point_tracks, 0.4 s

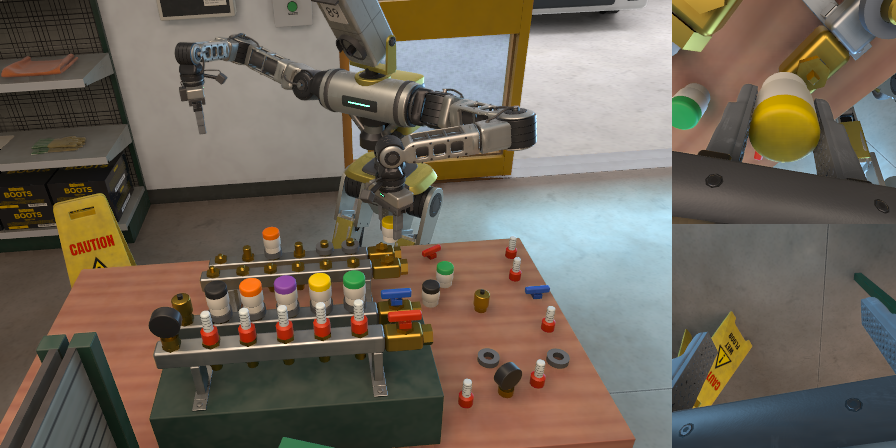R -409 -309 1739, 5 84 54, 24 51 -82, 110. L 133 14 1390, 6 84 54, -55 -42 72, 40. Base. Camera 1759, -5 -84 -54
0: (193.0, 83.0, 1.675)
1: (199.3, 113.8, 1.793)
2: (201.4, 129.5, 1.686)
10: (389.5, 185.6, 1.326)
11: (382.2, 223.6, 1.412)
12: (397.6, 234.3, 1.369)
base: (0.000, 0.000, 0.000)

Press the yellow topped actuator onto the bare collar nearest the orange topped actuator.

0: (192.9, 82.9, 1.675)
1: (199.2, 113.7, 1.793)
2: (201.3, 129.4, 1.686)
10: (345.1, 180.7, 1.328)
11: (341.7, 219.6, 1.411)
12: (353.2, 228.5, 1.375)
